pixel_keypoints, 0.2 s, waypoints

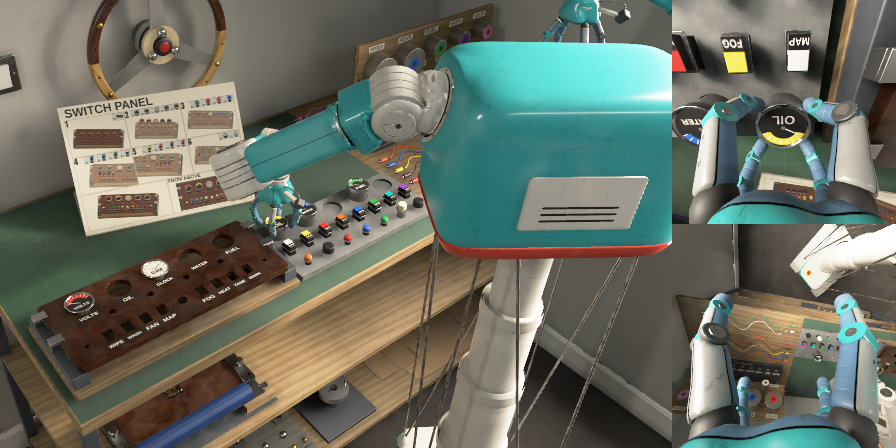R 498 -366 1543, -6 79 62, -99 1 -11, 126, tips 0 -73 123, 72 0 123, 0 72 123, -72 0 123. L -143 -5 1711, -6 78 62, -9 61 -79, 59, tips 0 36 124, 37 0 123, 0 -36 123, -37 0 123. Base. Camera 1111, 6 -78 -62

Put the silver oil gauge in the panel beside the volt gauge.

R745162500 L439434500436507504441485496t500494500i497500500m500505500r505500500 B500500500
